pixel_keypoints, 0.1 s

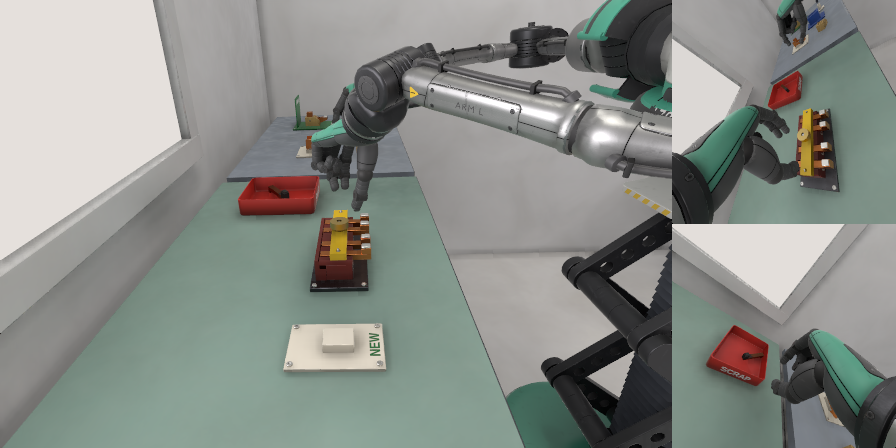R 23 -215 956, -37 81 45, -91 -40 -3, 16, tips 15 25 124, 15 68 126, 7 43 74, -10 40 66, -21 39 60. L 18 -49 638, -8 84 54, 38 53 -76, 47, tips 15 -15 124, 24 -77 125, 7 -78 125, -10 -41 65, -21 -39 59. Base. Camera 378, -5 -90 -43

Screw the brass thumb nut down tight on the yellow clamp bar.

R530281500517363500501352500t500500500i500500500m500500500r500500499l500500500 L526332471527467477501432475t500500500i500500500m500501500r500500500l500500500 B500500500
